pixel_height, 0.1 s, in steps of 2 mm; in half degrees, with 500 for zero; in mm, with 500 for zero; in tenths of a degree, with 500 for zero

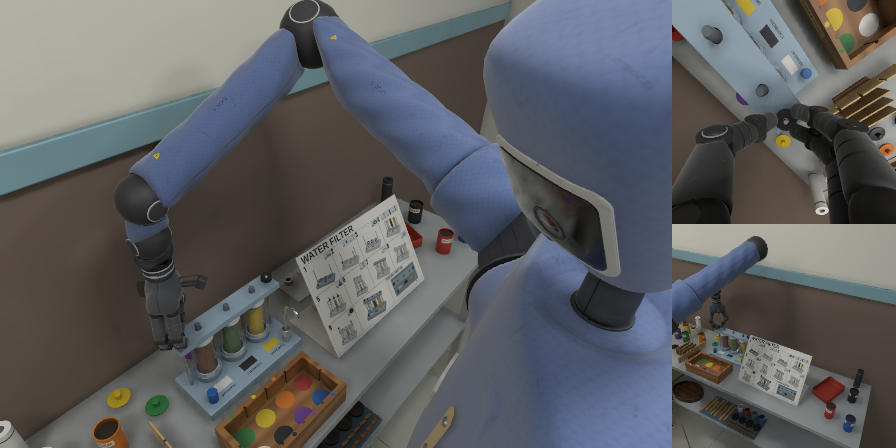R -336 759 639, 0 100 0, 12 0 -99, 15, tips 0 -20 175, 15 18 177, -15 19 177. Base. Camera 1822, 1 58 81, 100 -2 0

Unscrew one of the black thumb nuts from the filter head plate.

R176332532500451500486t500521491i500485494m500484494 B500500500
